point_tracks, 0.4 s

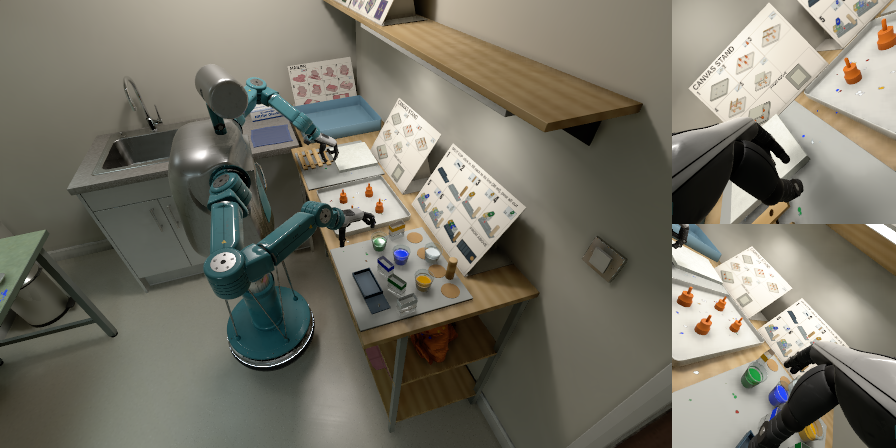R 66 31 1107, 23 64 73, 78 -57 25, 96, tips 15 -12 123, 21 106 124, 4 106 125. L -28 -312 1630, 7 75 66, -97 20 -12, 16, tips 15 -24 124, 15 -67 125, 7 -44 74. Base. Camera 1832, -6 -75 -66
0: (347.7, 207.5, 1.019)
1: (341.3, 242.9, 1.092)
2: (368.7, 222.4, 1.122)
3: (0.015, -0.012, 0.123)
4: (0.021, 0.106, 0.124)
5: (0.004, 0.106, 0.125)
10: (327.0, 135.0, 1.551)
11: (325.5, 158.6, 1.628)
12: (332.9, 157.3, 1.632)
13: (0.015, -0.024, 0.124)
14: (0.015, -0.067, 0.125)
15: (0.007, -0.044, 0.074)
base: (0.000, 0.000, 0.000)

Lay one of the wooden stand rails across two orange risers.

0: (347.7, 207.3, 1.019)
1: (341.3, 242.7, 1.092)
2: (368.7, 222.2, 1.121)
10: (322.7, 126.4, 1.627)
11: (322.3, 149.2, 1.705)
12: (327.3, 148.2, 1.709)
13: (0.015, -0.030, 0.123)
14: (0.016, -0.063, 0.124)
15: (0.007, -0.044, 0.073)
